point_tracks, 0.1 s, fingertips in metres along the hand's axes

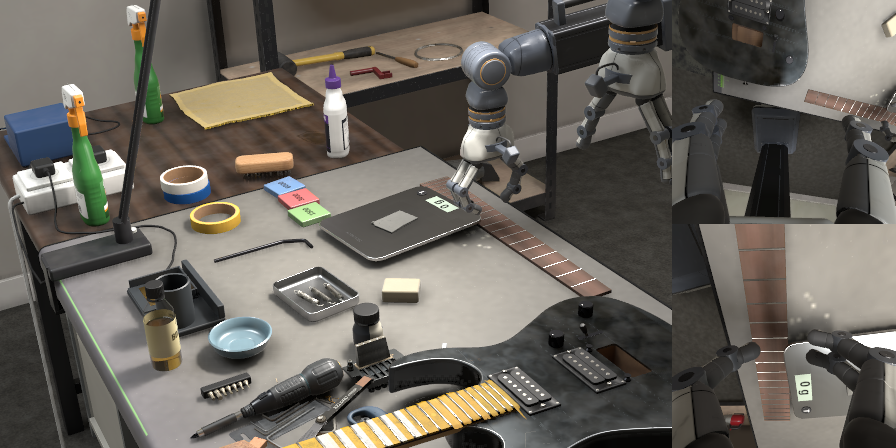R 256 -32 1874, 8 89 45, -89 27 -38, 47, tips 0 -33 133, 12 31 134, -12 31 134. L 385 -92 1478, 7 89 45, -60 -32 73, 126, tips 0 75 145, 12 -74 147, -12 -74 147. Camera 890, -7 -89 -45
0: (486.6, 137.5, 1.820)
1: (504.6, 198.3, 1.887)
2: (471.2, 209.0, 1.862)
3 thumb: (0.000, -0.033, 0.133)
4 index: (0.012, 0.031, 0.134)
5 middle: (-0.012, 0.031, 0.134)
10: (630.4, 66.6, 1.424)
11: (583.9, 138.4, 1.532)
12: (671.8, 169.0, 1.425)
13 thumb: (0.000, 0.075, 0.145)
14 index: (0.012, -0.074, 0.147)
15 middle: (-0.012, -0.074, 0.147)

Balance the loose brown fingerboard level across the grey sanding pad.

0: (499.1, 142.6, 1.822)
1: (518.8, 202.6, 1.890)
2: (481.6, 214.5, 1.862)
3 thumb: (0.000, -0.036, 0.135)
4 index: (0.012, 0.035, 0.136)
5 middle: (-0.012, 0.036, 0.136)
